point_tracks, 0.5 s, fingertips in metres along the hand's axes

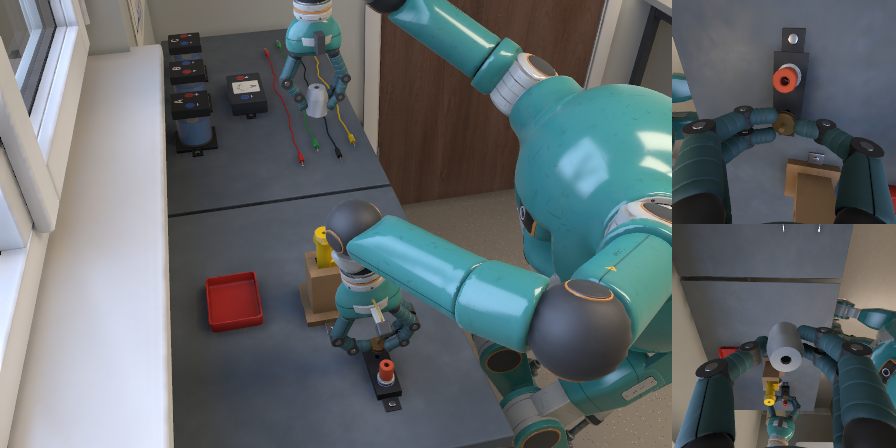R -34 -213 1112, 1 78 63, 96 -19 21, 28, tips 0 -23 145, 12 22 146, -12 22 147. L 62 180 959, 17 75 64, -96 26 -6, 16, tips 0 18 130, 12 -15 130, -12 -15 130. Base. Camera 779, -2 -78 -63
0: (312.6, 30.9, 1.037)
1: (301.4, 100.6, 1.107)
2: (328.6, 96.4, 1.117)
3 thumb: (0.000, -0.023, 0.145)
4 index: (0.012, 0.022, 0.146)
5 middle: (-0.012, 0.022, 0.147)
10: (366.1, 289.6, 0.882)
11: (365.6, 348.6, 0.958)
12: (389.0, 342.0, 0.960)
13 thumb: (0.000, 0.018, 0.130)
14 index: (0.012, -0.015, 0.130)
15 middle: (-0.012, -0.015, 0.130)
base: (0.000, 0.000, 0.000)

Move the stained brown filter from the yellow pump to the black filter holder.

0: (312.6, 30.9, 1.037)
1: (305.8, 99.8, 1.109)
2: (324.4, 97.0, 1.116)
3 thumb: (0.000, -0.008, 0.140)
4 index: (0.012, 0.011, 0.143)
5 middle: (-0.012, 0.009, 0.143)
10: (361.0, 301.1, 0.894)
11: (370.6, 356.2, 0.970)
12: (383.8, 351.9, 0.971)
13 thumb: (0.000, 0.014, 0.128)
14 index: (0.012, -0.011, 0.129)
15 middle: (-0.012, -0.011, 0.128)
